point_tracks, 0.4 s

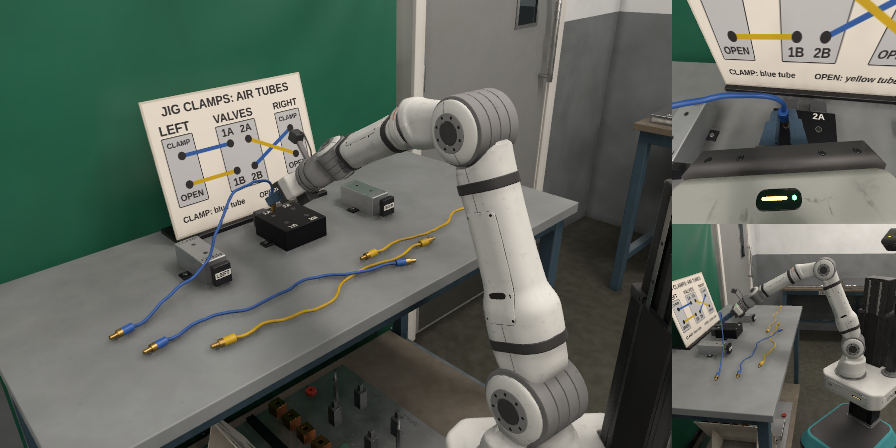R -136 -57 1296, -63 32 71, 61 -36 71, 13. Base. Camera 598, -3 -90 -43
0: (306.0, 177.2, 1.211)
1: (268.8, 200.0, 1.284)
2: (279.0, 195.0, 1.308)
base: (0.000, 0.000, 0.000)

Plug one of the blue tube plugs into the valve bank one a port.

0: (305.1, 181.4, 1.217)
1: (270.0, 202.4, 1.295)
2: (276.3, 199.5, 1.309)
